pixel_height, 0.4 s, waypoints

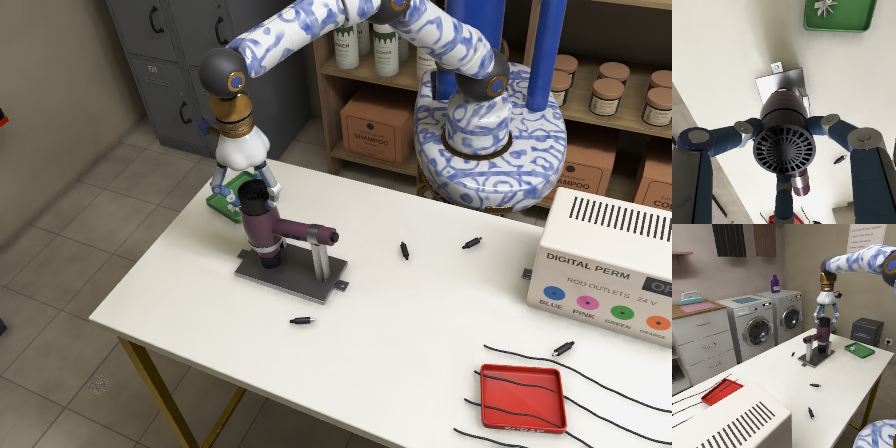R -211 744 817, 1 100 1, 93 -1 37, 51, tips 0 -33 145, 29 16 145, -30 18 146. Base. Camera 935, -6 71 70, 100 9 0

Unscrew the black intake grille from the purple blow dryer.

R254194191500529500501t500499500i502500500m499500500 B500500500
